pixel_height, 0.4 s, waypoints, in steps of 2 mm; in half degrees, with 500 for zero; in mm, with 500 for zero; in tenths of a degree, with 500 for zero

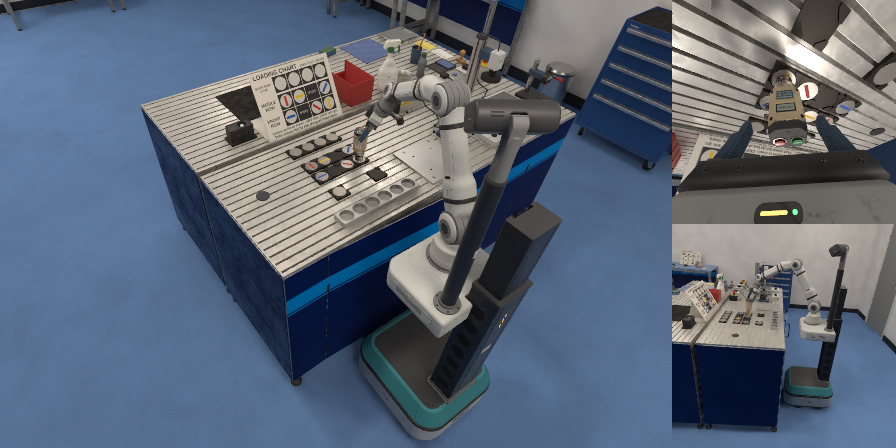R 156 1022 1513, -42 90 14, -34 -1 -94, 92. Base. Camera 2071, 2 72 69, 100 -3 0

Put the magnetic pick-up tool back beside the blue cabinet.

R366135517510501525500
